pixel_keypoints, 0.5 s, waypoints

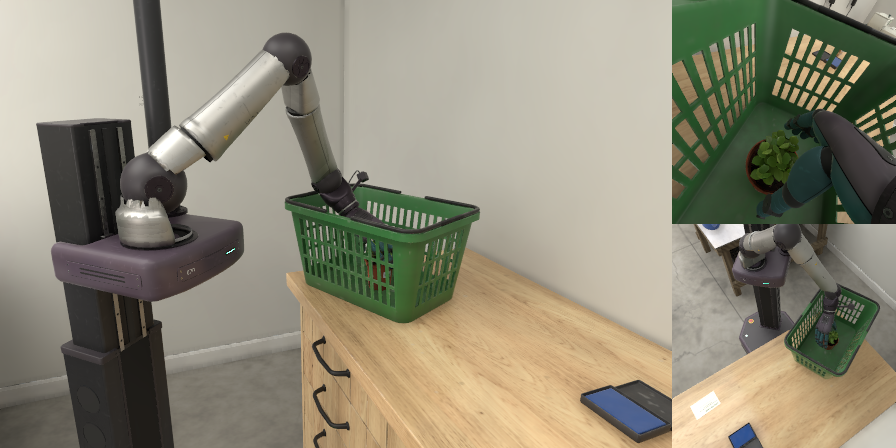R 114 77 1249, 23 84 49, 71 20 -67, 96, tips 15 -12 123, 21 106 124, 4 107 125, -12 107 122, -28 102 103. Camera 527, 0 -96 -28

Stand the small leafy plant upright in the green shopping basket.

R529365440521428444557438441t500500500i500500500m500500501r500500500l500500500
